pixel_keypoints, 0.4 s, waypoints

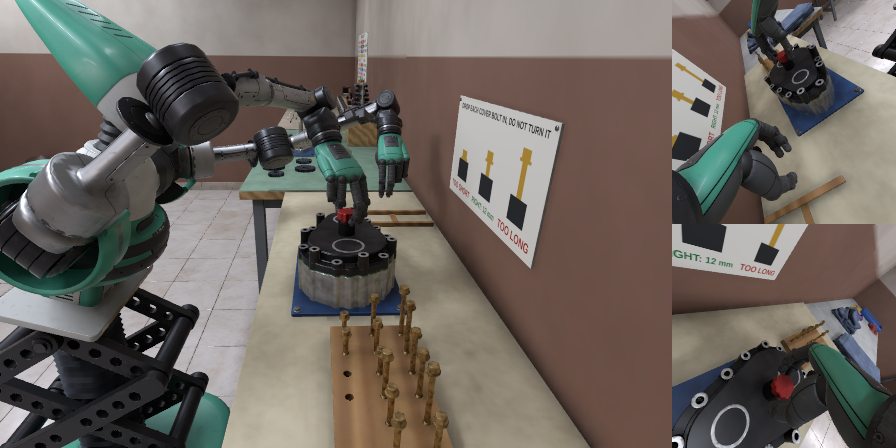R 23 -21 794, -2 92 38, 51 34 -79, 45, tips 15 17 125, 23 77 126, 6 77 126, -10 40 66, -21 39 60. L 121 -89 1037, -2 92 40, -3 -40 92, 30, tips 15 -24 124, 24 -69 125, 6 -69 125, -10 -40 66, -21 -39 60. Base. Camera 429, 1 -92 -38

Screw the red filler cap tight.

R511391499492481472529484527t500500500m500500500r500500500l500500499 L549377499545441503548452496t500500500i500500500m500500500r500500500l501500500 B500500500
